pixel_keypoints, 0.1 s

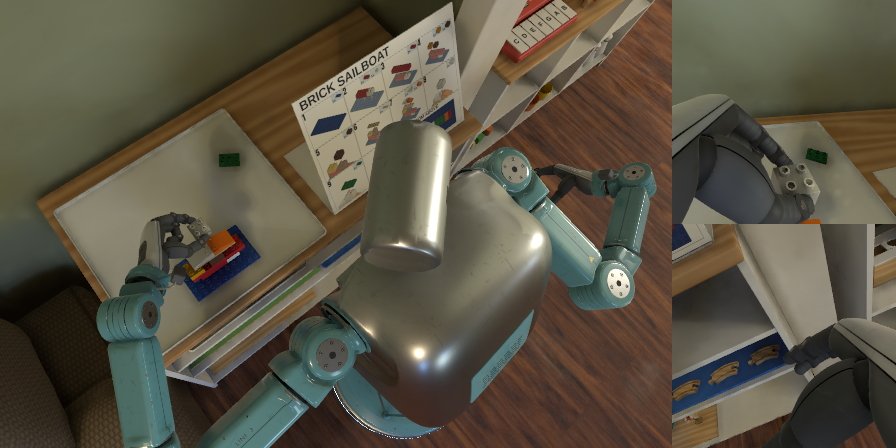R 491 -73 1222, -78 52 34, -17 -71 69, 96, tips 15 -12 123, 21 106 124, 4 106 125. L -258 11 905, 55 -21 81, 63 74 -23, 15, tips 15 -26 124, 15 -67 125, 7 -45 63. Base. Camera 1823, 6 -36 -93

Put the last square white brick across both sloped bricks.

R740414500t500500500 L312549523370530523363518519t501482495i503518495m500500500 B500500500
